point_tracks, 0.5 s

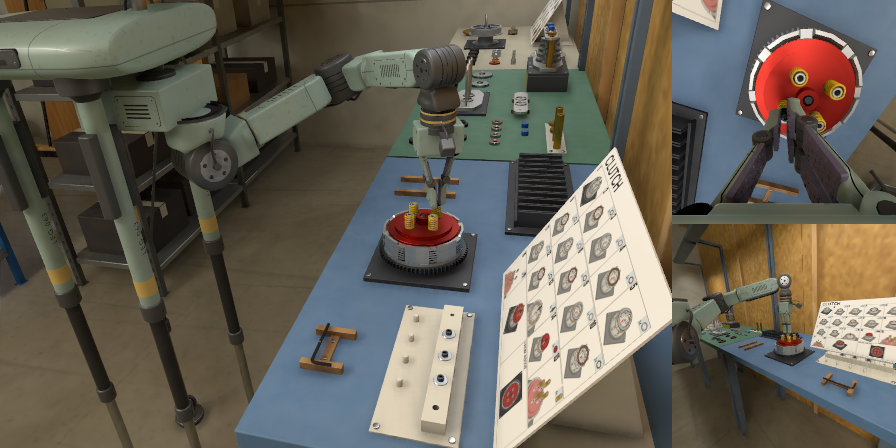R 195 -55 1038, 8 87 48, -100 9 -1, 6. Base. Camera 605, -8 -87 -49
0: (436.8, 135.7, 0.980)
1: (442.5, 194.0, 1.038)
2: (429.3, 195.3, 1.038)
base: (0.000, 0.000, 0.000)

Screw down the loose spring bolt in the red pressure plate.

0: (436.7, 136.0, 0.979)
1: (441.9, 196.3, 1.030)
2: (429.6, 193.6, 1.044)
